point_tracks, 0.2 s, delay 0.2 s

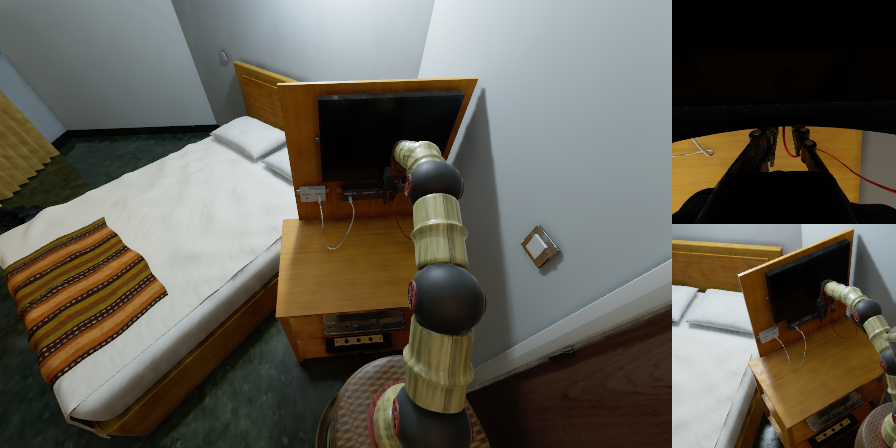R 237 -118 1140, -2 50 87, 100 -7 6, 20. Base. Camera 1741, 0 -66 -75
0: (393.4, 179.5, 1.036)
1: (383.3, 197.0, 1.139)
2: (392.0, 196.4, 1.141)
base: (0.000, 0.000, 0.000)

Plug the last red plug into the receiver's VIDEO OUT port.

0: (393.2, 178.4, 1.038)
1: (385.3, 196.2, 1.140)
2: (389.7, 195.9, 1.141)
